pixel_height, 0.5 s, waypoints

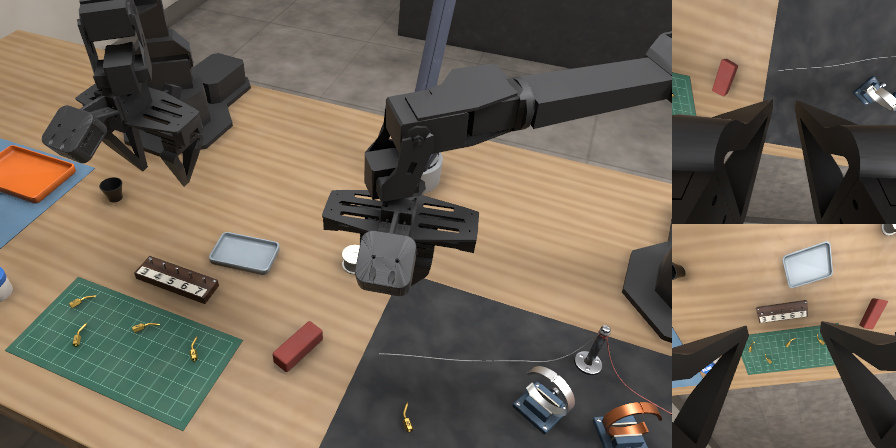R -221 459 574, 4 100 5, 88 -1 -47, 66. L 64 491 421, 1 100 -1, 97 -1 -24, 21. Camera 651, 0 69 72, 100 0 0

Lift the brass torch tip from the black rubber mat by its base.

R160170192 L412412043503445504500
